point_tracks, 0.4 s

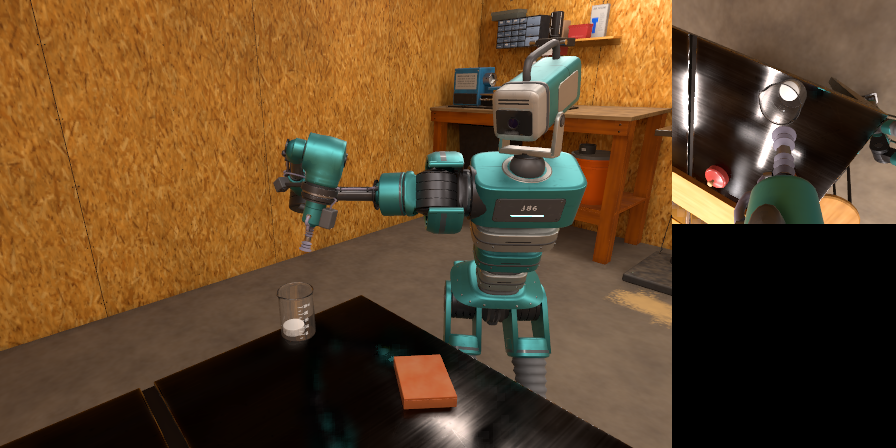R -59 49 834, -24 95 18, 33 -10 94, 40. Camera 489, -4 -94 -33
0: (318.8, 188.2, 0.812)
1: (297.8, 251.2, 0.806)
2: (310.1, 246.4, 0.862)

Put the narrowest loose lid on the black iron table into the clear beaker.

0: (328.1, 180.7, 0.825)
1: (306.9, 242.4, 0.812)
2: (318.3, 239.7, 0.869)
